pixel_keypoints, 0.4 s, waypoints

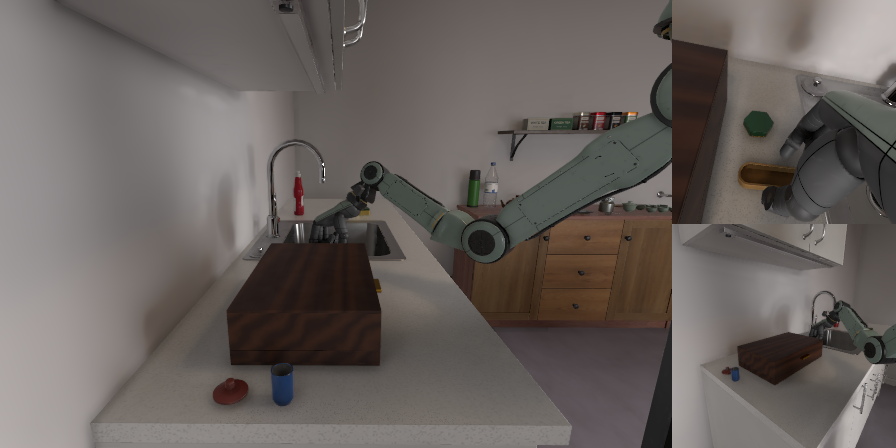R -25 89 989, -7 99 -7, -91 -4 41, 25, tips 20 25 149, 20 87 150, 8 52 89, -13 49 79. Base. Camera 354, 0 -97 -23

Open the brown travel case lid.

R494444474499508476482506479t500499500i500500500m500501500r500500500
